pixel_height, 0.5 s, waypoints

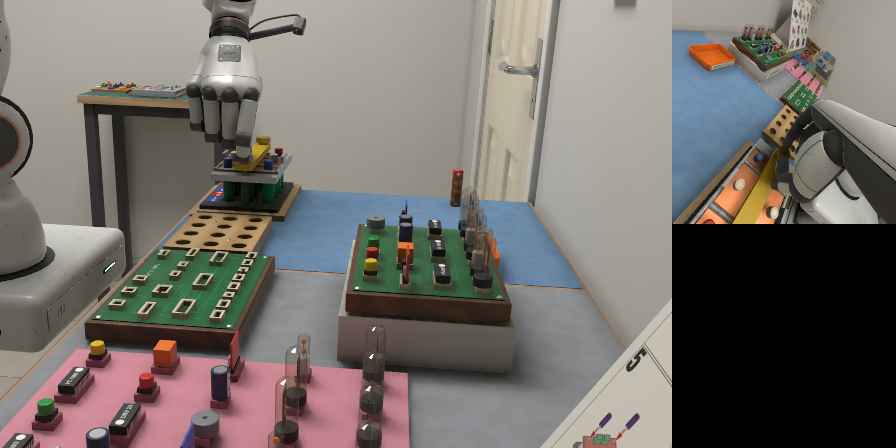R -138 250 1080, 1 100 1, 8 1 -100, 7, tips 24 46 154, 26 86 156, 9 61 96, -14 58 86, -30 58 77. Base. Camera 338, 1 31 95, 100 -4 0

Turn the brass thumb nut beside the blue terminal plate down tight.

R243161088500625501493t501508497i501492496m500501494r499502495l499502495 B500500500
